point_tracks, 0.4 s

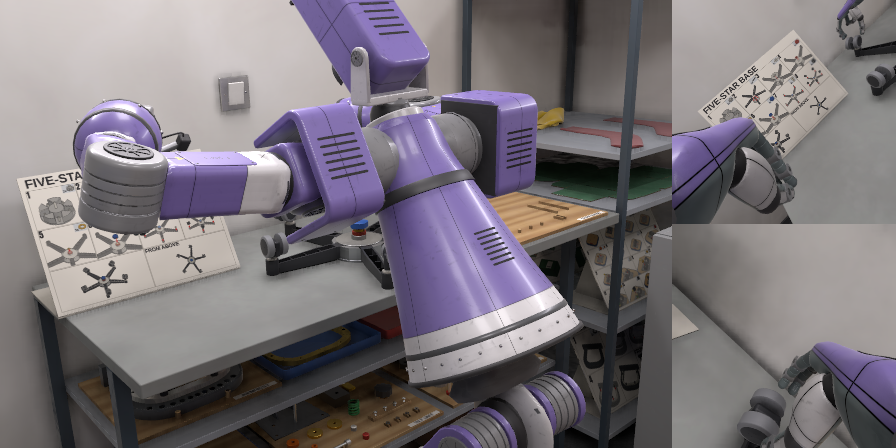R -130 -70 1877, 3 96 29, -76 -16 63, 59, tips 15 10 125, 24 83 126, 6 84 125, -10 40 66. L -340 5 1272, 4 96 29, 41 25 -88, 0, tips 14 -41 123, 22 -50 125, 4 -50 125, -13 -51 122. Base. Camera 582, -4 -96 -29
0: (282.2, 150.3, 1.843)
1: (295.8, 198.0, 1.852)
2: (274.1, 193.8, 1.902)
3: (0.015, 0.010, 0.125)
4: (0.024, 0.083, 0.126)
5: (0.006, 0.084, 0.125)
6: (-0.010, 0.040, 0.066)
10: (133.0, 158.6, 1.238)
11: (142.2, 227.2, 1.263)
12: (140.3, 224.4, 1.281)
13: (0.014, -0.041, 0.123)
14: (0.022, -0.050, 0.125)
15: (0.004, -0.050, 0.125)
16: (-0.013, -0.051, 0.122)
base: (0.000, 0.000, 0.000)

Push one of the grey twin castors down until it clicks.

0: (282.7, 158.1, 1.848)
1: (296.2, 205.7, 1.858)
2: (274.4, 201.2, 1.908)
5: (0.006, 0.084, 0.126)
6: (-0.010, 0.040, 0.067)
13: (0.015, -0.044, 0.123)
14: (0.021, -0.048, 0.125)
15: (0.004, -0.049, 0.124)
